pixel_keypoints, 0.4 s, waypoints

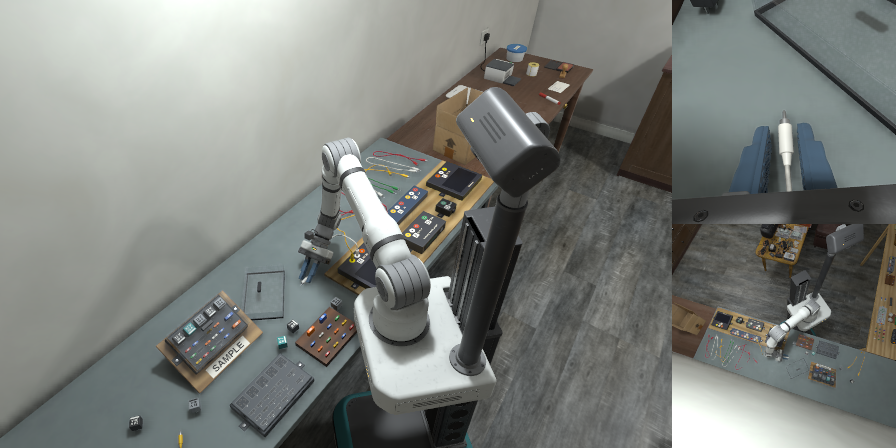R -107 190 1660, -38 93 -4, -85 -33 41, 20. Base. Camera 1279, -4 -73 -68

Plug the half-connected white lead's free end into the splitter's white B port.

R482532500472580503466577498 B500500500
